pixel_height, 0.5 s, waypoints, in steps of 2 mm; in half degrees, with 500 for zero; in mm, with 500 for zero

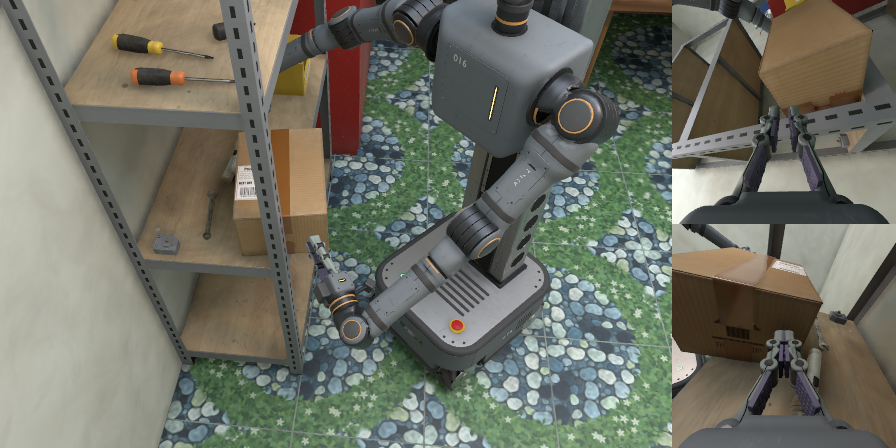R -244 1112 1216, 4 20 -98, -98 -19 -8, 0. L -75 1094 821, -41 -16 90, -36 93 0, 12. Camera 1812, -2 78 63, 100 2 0

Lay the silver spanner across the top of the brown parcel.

R241135346547500491501 L337263357502502502581
